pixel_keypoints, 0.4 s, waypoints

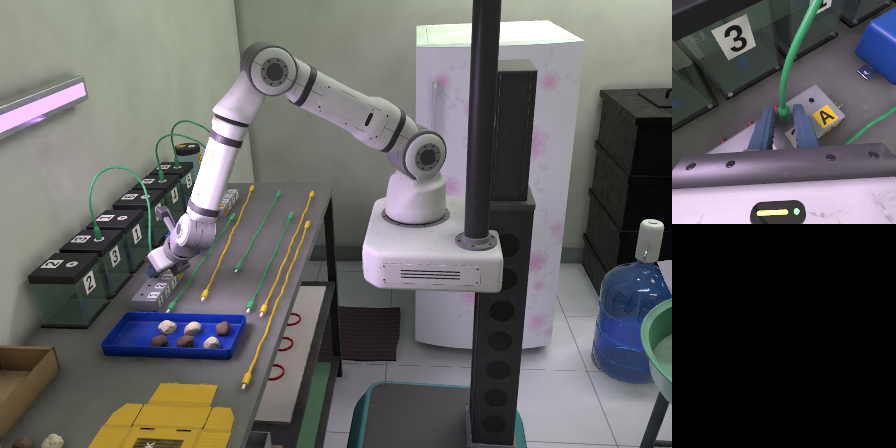R -426 108 1442, -58 41 70, 61 -36 71, 21. Base. Camera 1518, -5 -91 -41

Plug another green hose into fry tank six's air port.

R343512486319558483333547484 B500500500
